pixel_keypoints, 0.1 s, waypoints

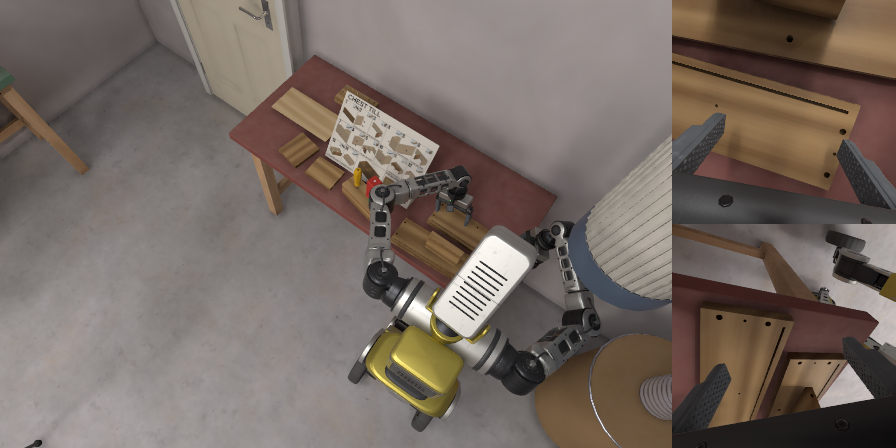R 644 117 1572, -37 46 81, -15 82 -54, 110. L 439 -32 1675, 8 62 78, -78 -45 43, 110. Base. Camera 1580, -2 -43 -90

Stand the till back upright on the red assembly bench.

R702518506669516498686565513 L615442508596467504627487503 B500500500
